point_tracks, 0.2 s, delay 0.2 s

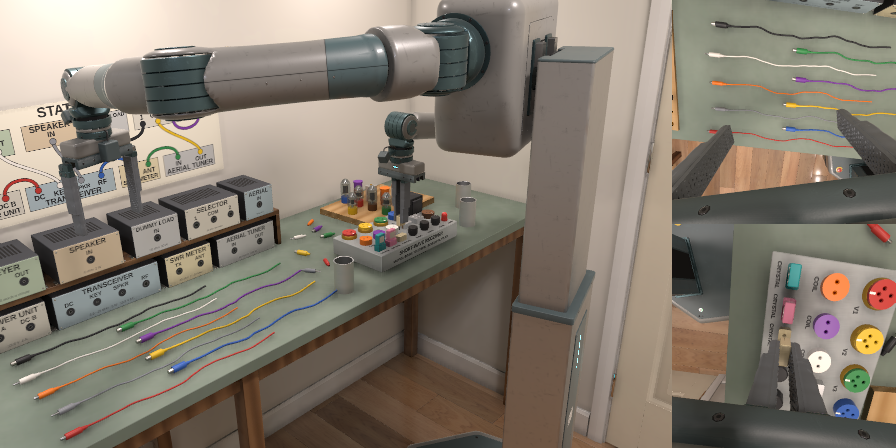R 181 -19 1729, 4 93 37, -69 -24 68, 12. L -452 -14 1240, 4 93 37, 51 -34 79, 128. Base. Camera 1577, -3 -93 -37
0: (400.1, 175.2, 1.685)
1: (404.4, 217.7, 1.718)
2: (395.8, 215.0, 1.740)
10: (98.3, 158.0, 1.196)
11: (137.1, 204.4, 1.299)
12: (77.9, 228.7, 1.182)
base: (0.000, 0.000, 0.000)

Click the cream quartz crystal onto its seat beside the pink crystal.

0: (400.4, 176.3, 1.687)
1: (403.0, 218.3, 1.724)
2: (397.5, 216.6, 1.738)
10: (98.5, 157.9, 1.196)
11: (137.3, 204.3, 1.299)
12: (78.1, 228.6, 1.182)
